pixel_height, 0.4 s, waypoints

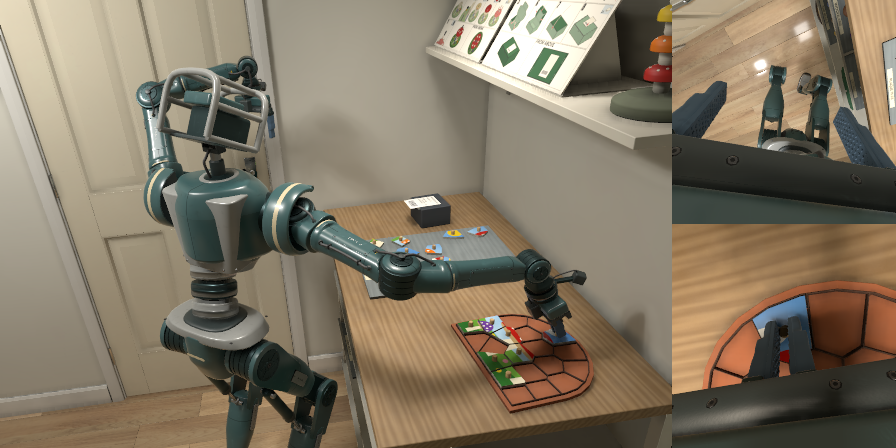R 473 799 979, 40 91 6, 18 -1 -98, 10. L -291 445 1622, 0 100 0, 86 0 -51, 110. Base. Camera 834, -3 44 90, 100 7 0

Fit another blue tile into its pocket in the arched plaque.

R557329033500500500512 L256132388 B500500500
